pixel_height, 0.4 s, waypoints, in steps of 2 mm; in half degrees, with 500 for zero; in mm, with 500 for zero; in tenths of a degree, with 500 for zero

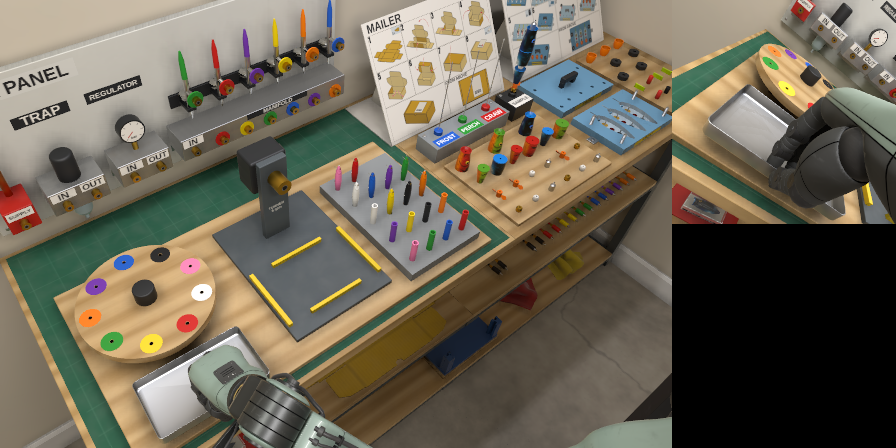R -166 877 395, -9 99 10, -60 -13 79, 0, tips 20 49 148, 31 64 150, 7 64 150, -13 48 73. Base. Camera 1732, 2 74 67, 100 -3 0

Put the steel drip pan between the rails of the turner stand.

R243365443501501501501t505539479i495478490m499480487r500501496 B500500500
